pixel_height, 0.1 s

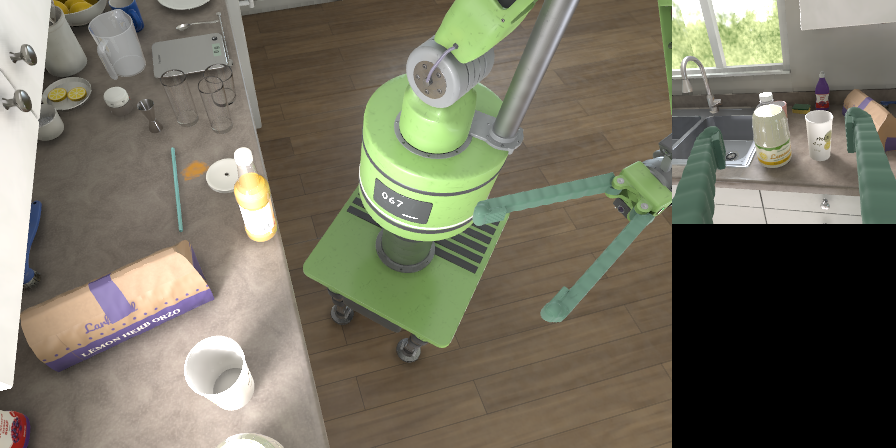R 247 569 295, -88 23 -41, -43 -4 90, 140. Camera 968, 0 85 53, 100 0 0

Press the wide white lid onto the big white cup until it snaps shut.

R481244394500515497500
